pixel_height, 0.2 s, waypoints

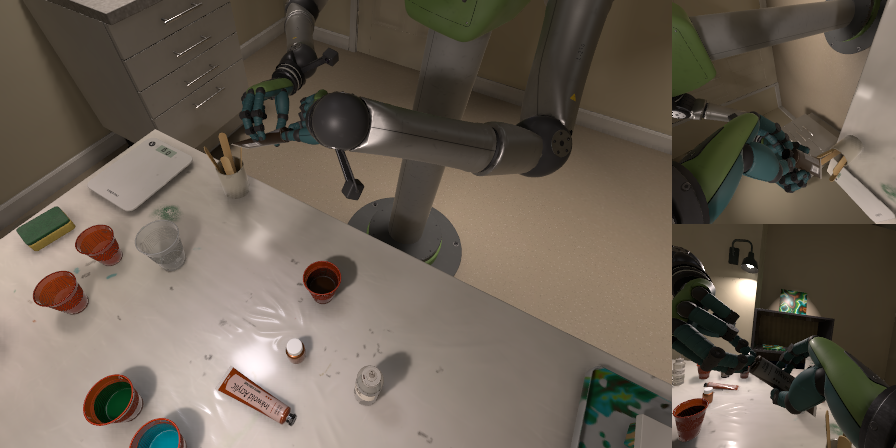R -133 470 555, -2 56 -83, -62 -66 -43, 29, tips 15 23 124, 24 67 125, 7 68 125, -10 43 56, -22 42 51. L -79 439 529, -77 51 38, -57 -29 -77, 10, tips 16 -34 125, 23 -59 125, 7 -58 125, -10 -42 56, -22 -42 51. Camera 699, 0 81 59, 100 0 0

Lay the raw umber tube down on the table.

R266136229500500500485t501515497i498493498m499494498r500499500l501500500 L292132260479514510490t500489497i499505498m500506497r500500500l500500500
